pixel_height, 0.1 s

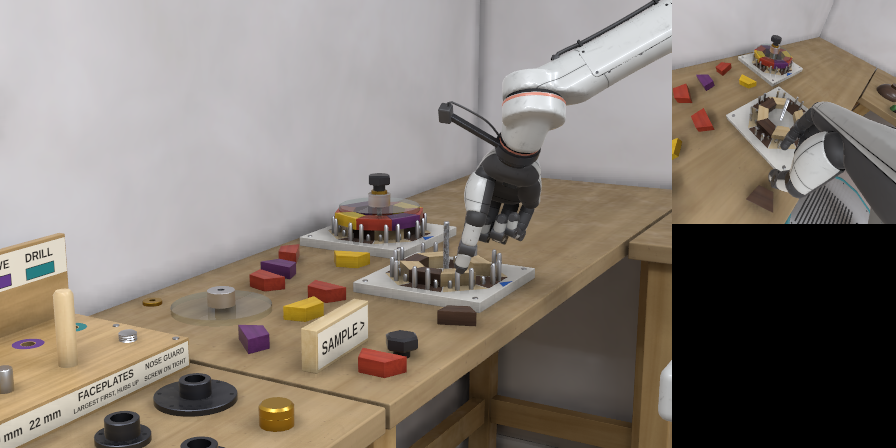R 195 418 1577, -32 94 -8, 17 14 98, 25, tips 21 34 177, 22 99 178, 9 62 104, -14 57 94, -30 56 85. Base. Camera 503, 0 22 97, 100 1 0

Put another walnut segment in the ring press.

R462275067503516500499t500501500i500500500m500500501r500500499l500500500 B500500500
